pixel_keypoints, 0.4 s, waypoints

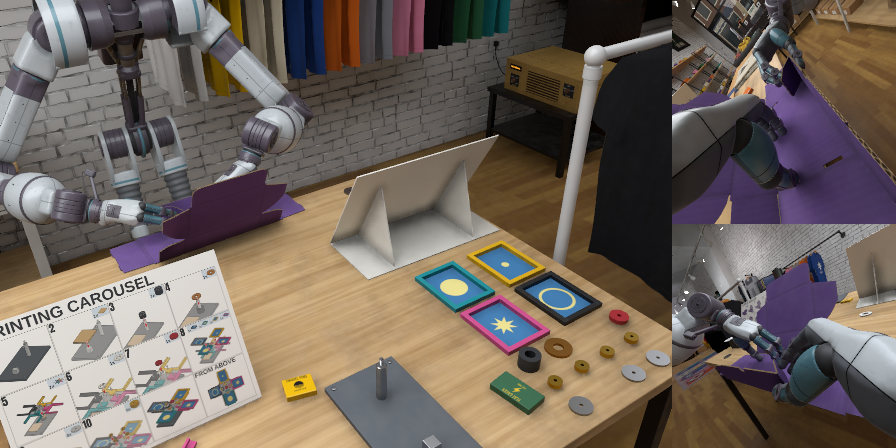R -471 -23 1718, 72 14 68, 67 12 -73, 29, tips 21 30 154, 29 79 155, 6 79 155. L -288 -10 1738, 12 94 33, 81 -29 51, 68, tips 21 -14 153, 30 -103 155, 6 -102 154. Base. Camera 907, -4 -85 -52

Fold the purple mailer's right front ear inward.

R293474508332484500335486512t503526492i500489494m500496497 L390440504413493505382508503t502499500i501497500m500500500 B500500500
